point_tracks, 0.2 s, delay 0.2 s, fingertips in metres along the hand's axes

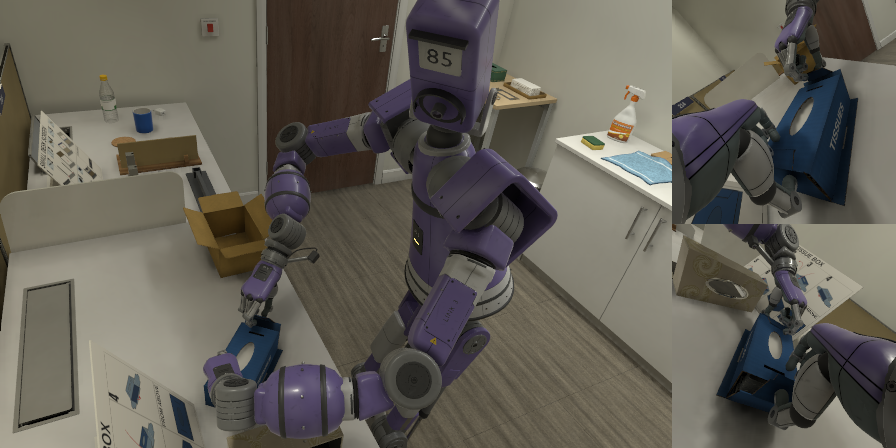R -182 228 1153, -19 92 35, -41 25 -88, 17, tips 17 24 107, 17 69 108, 6 43 74, -10 40 66. L -224 338 1024, -18 63 75, 37 75 -54, 33, tips 16 -14 109, 15 -80 110, 6 -43 74, -10 -40 66. Base. Camera 1769, 8 -82 -57
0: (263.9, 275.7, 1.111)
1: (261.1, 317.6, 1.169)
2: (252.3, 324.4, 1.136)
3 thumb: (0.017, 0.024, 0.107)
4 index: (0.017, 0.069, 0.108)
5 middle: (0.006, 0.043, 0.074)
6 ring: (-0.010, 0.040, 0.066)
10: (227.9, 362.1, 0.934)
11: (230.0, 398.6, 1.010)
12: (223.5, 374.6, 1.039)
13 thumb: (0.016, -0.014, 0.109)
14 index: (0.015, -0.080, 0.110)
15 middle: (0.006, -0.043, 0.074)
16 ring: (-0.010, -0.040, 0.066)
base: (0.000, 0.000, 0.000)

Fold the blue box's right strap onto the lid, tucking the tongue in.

0: (277.4, 269.9, 1.149)
1: (267.6, 313.5, 1.194)
2: (255.9, 316.9, 1.157)
3 thumb: (0.016, 0.020, 0.107)
4 index: (0.016, 0.074, 0.108)
5 middle: (0.006, 0.044, 0.074)
10: (228.5, 363.5, 0.939)
11: (230.1, 396.8, 1.018)
12: (225.4, 379.8, 1.039)
13 thumb: (0.019, -0.016, 0.108)
14 index: (0.016, -0.074, 0.111)
15 middle: (0.006, -0.043, 0.075)
16 ring: (-0.010, -0.041, 0.066)
